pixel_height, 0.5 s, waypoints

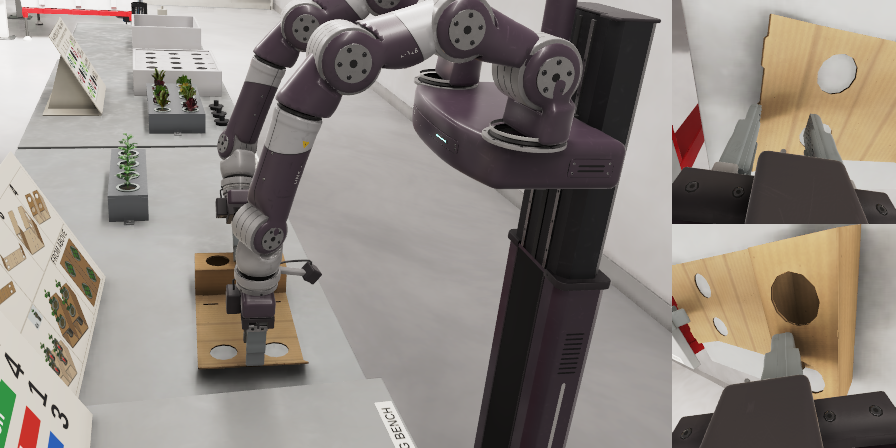R -142 632 1283, 12 82 -56, -16 57 81, 0. L -88 655 1002, -3 99 12, -18 -12 98, 46. Base. Camera 704, 3 39 92, 100 -7 0

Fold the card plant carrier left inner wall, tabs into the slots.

R241258067500501500500 L253369020502501499499 B500501500
